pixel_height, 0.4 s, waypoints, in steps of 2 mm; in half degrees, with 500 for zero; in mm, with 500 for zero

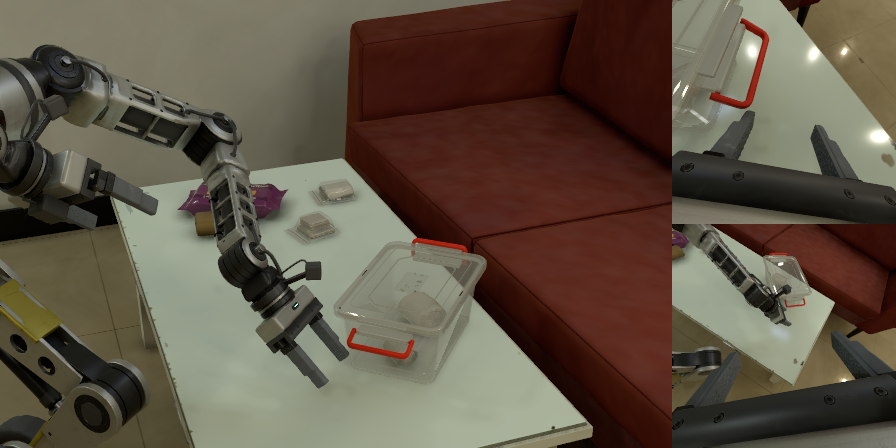R -289 528 1147, 61 64 47, 78 -39 -48, 110. L -28 869 1307, 63 73 -28, -41 0 -91, 70. Camera 1338, -1 43 90, 100 2 0

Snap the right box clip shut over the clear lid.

R115212405 L330353245500497501500
